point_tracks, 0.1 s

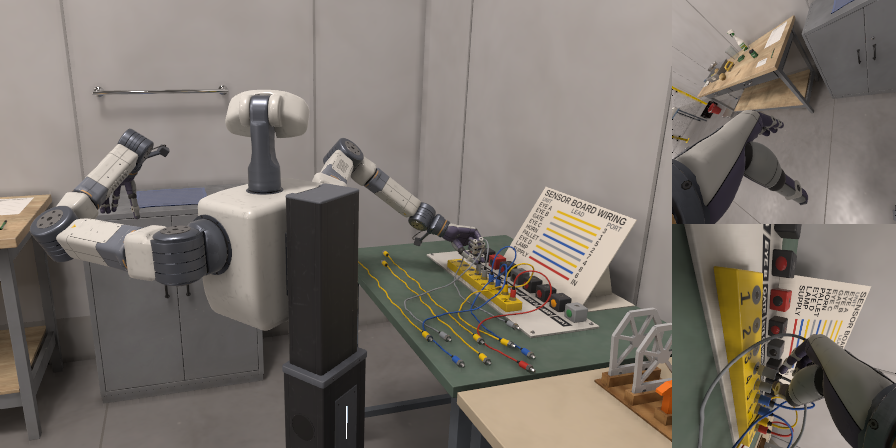R 447 113 1815, 46 73 -50, 83 -16 53, 5, tips 15 33 124, 15 62 125, 7 44 74, -10 41 66, -21 39 59. L -592 -35 1613, 0 96 29, 80 17 -57, 96, tips 15 12 123, 21 -106 124, 4 -106 125, -13 -107 122, -28 -104 102. Base. Camera 710, 0 -96 -29
0: (455.7, 230.7, 1.875)
1: (474.3, 259.8, 1.809)
2: (479.8, 258.3, 1.822)
3: (0.015, 0.033, 0.124)
4: (0.015, 0.062, 0.125)
5: (0.007, 0.044, 0.074)
6: (-0.010, 0.041, 0.066)
7: (-0.021, 0.039, 0.059)
10: (118.5, 168.3, 1.578)
11: (135.7, 214.0, 1.580)
12: (110.9, 207.4, 1.646)
13: (0.015, 0.012, 0.123)
14: (0.021, -0.106, 0.124)
15: (0.004, -0.106, 0.125)
16: (-0.013, -0.107, 0.122)
17: (-0.028, -0.104, 0.102)
base: (0.000, 0.000, 0.000)

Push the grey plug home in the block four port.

0: (455.6, 230.9, 1.875)
1: (474.8, 259.8, 1.810)
2: (479.3, 258.6, 1.820)
3: (0.015, 0.037, 0.124)
4: (0.016, 0.058, 0.125)
7: (-0.021, 0.039, 0.058)
10: (118.4, 168.3, 1.578)
11: (135.6, 214.0, 1.580)
12: (110.9, 207.4, 1.646)
